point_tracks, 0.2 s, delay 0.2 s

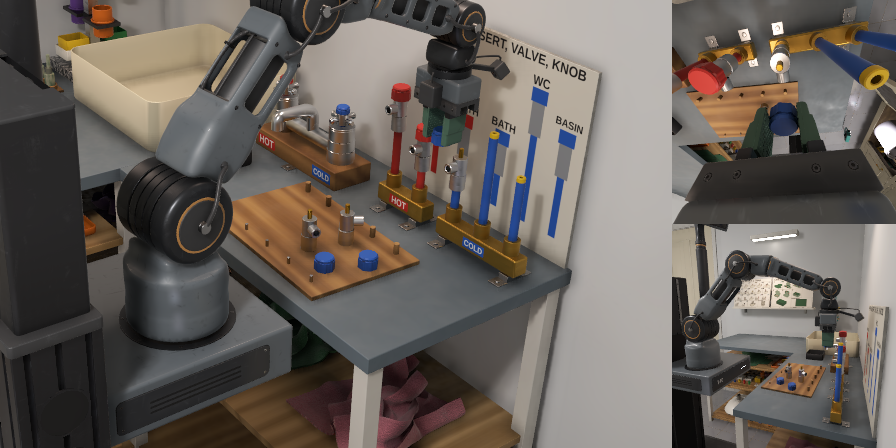R 172 -149 1715, -5 87 49, 64 41 -65, 32. Base. Camera 1667, 5 -87 -48
0: (449.4, 61.2, 1.656)
1: (430.4, 125.7, 1.732)
2: (452.8, 136.9, 1.698)
base: (0.000, 0.000, 0.000)

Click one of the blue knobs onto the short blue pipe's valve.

0: (469.6, 63.1, 1.686)
1: (452.9, 127.5, 1.759)
2: (470.3, 136.2, 1.732)
